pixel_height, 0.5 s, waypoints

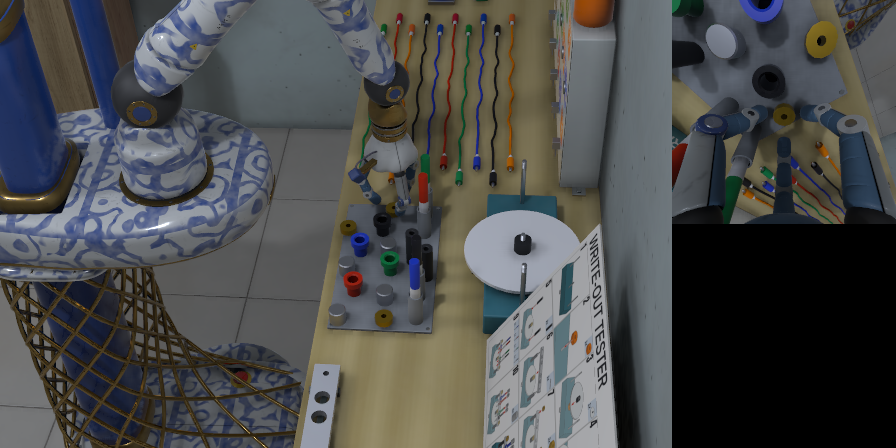R 8 1264 1410, 1 100 0, -32 0 95, 43, tips 0 -30 147, 26 15 147, -26 15 147. Base. Camera 1302, -5 68 73, 100 7 0

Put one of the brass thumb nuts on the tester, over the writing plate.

R393207016500500499499t500500500i500499500m500500500 B500500500
